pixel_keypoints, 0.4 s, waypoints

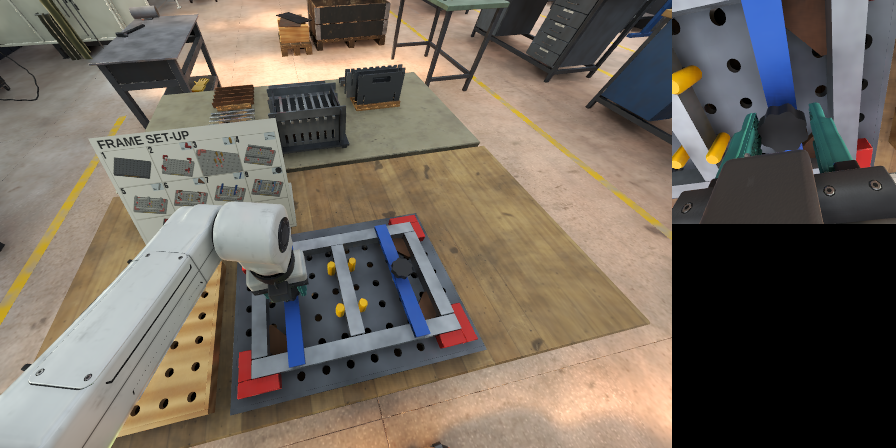R -100 140 468, 0 58 82, -98 18 -12, 50. Base. Head -12 55. Camera 540, 0 -57 -82

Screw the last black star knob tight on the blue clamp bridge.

R439562500464581522439616477 B500500500 E501500
